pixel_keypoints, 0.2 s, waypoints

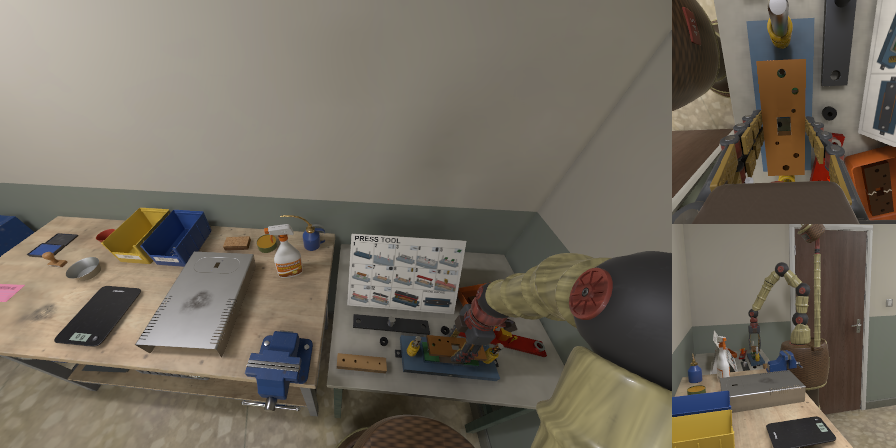R 380 382 759, 0 73 68, 9 -68 73, 57. Base. Camera 1752, 0 -73 -68

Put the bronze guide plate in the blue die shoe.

R633654500622696506616663495 B500500500
